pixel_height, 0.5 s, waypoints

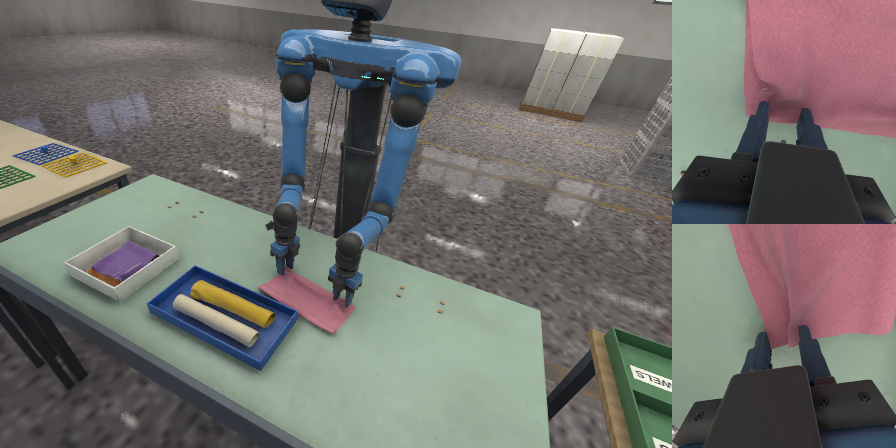R -116 802 838, -1 100 -1, -58 -2 -82, 34. L 84 803 712, 0 100 0, -82 0 57, 35. Base. Camera 824, 5 58 81, 100 -8 0

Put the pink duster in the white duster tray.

R284262061497483503521 L340287060492500505520 B500500500
